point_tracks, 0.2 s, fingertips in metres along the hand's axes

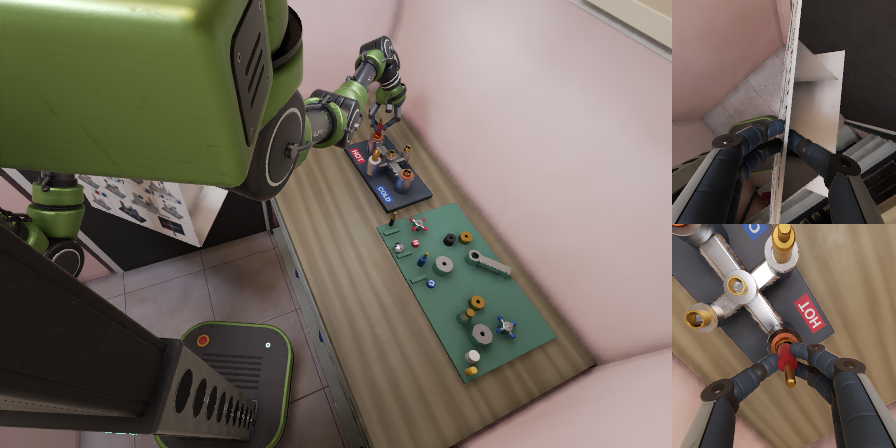R 149 -326 1065, -15 57 81, -99 -15 -7, 9, tips 0 -13 145, 12 14 146, -12 13 146. L -563 -189 800, -36 54 76, 35 -67 65, 0, tips 0 7 144, 12 -6 146, -12 -7 146. Base. Camera 1671, 8 -56 -82
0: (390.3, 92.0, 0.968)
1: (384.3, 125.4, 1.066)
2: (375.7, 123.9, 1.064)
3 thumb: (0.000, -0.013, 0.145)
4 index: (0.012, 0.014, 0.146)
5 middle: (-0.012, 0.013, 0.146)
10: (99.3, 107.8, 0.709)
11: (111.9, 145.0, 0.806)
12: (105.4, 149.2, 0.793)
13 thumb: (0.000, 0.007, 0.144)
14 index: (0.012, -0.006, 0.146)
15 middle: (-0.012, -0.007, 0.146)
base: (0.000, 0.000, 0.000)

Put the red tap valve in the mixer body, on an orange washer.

0: (389.7, 93.7, 0.973)
1: (382.5, 126.6, 1.071)
2: (376.6, 125.6, 1.069)
3 thumb: (0.000, 0.001, 0.139)
4 index: (0.012, 0.002, 0.142)
5 middle: (-0.012, 0.002, 0.142)
10: (99.1, 107.5, 0.707)
11: (111.8, 144.7, 0.805)
12: (105.3, 148.9, 0.792)
13 thumb: (0.000, -0.019, 0.129)
14 index: (0.012, 0.017, 0.132)
15 middle: (-0.012, 0.015, 0.134)
